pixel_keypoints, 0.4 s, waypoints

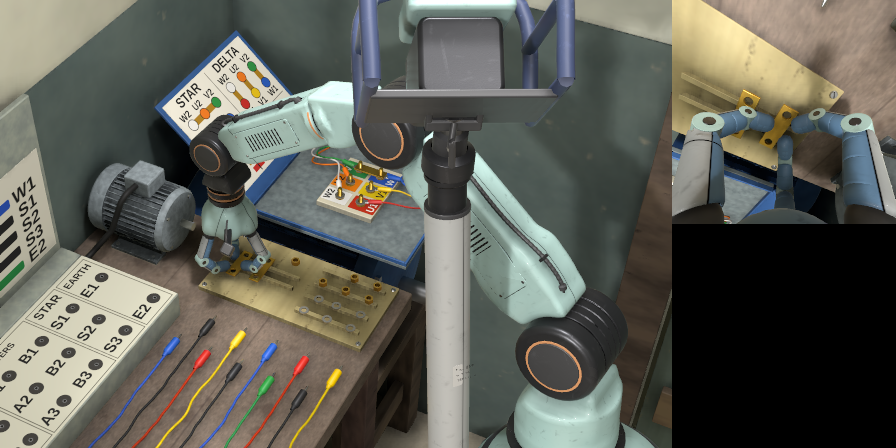R -170 70 1887, 3 76 65, -89 -28 37, 20, tips 0 -20 131, 15 9 131, -14 10 131. Base. Camera 1344, 2 -74 -67

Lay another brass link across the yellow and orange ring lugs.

R392477499405562500393555497t500502499i498498498m501498499
